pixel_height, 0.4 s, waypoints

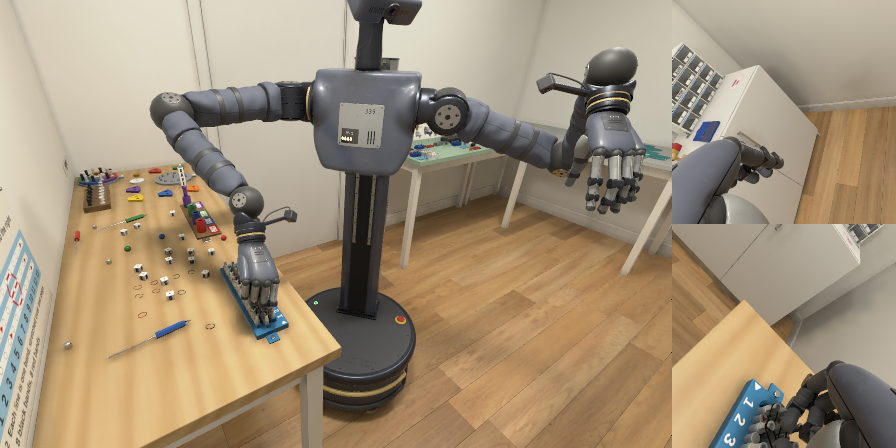R -148 487 543, -16 98 -10, 54 0 -84, 0, tips 17 36 107, 19 58 108, 6 43 74, -10 40 66, -22 39 59. L 448 210 547, 0 100 0, 25 0 97, 96, tips 15 12 123, 21 -106 124, 4 -106 125, -13 -107 122, -28 -104 102. Base. Camera 530, 1 47 89, 100 -3 0

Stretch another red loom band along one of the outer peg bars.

R239297056500513495501t500501499i500499500m500500500r500500500l501499501 L581191320 B500500500
